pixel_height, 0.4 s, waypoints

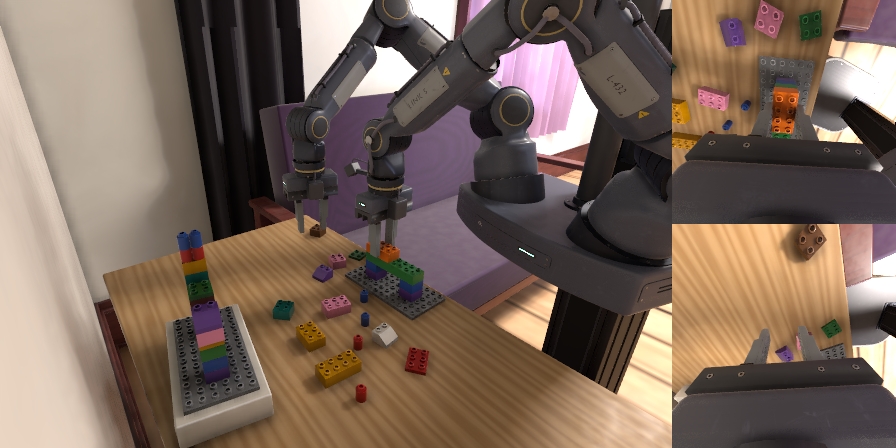R -59 371 801, 0 100 0, 94 0 34, 41. L 88 373 696, 0 100 0, 79 0 62, 31. Base. Camera 455, -1 42 91, 100 1 0

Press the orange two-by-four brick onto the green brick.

R311224084 L382246080500500500510 B500500500
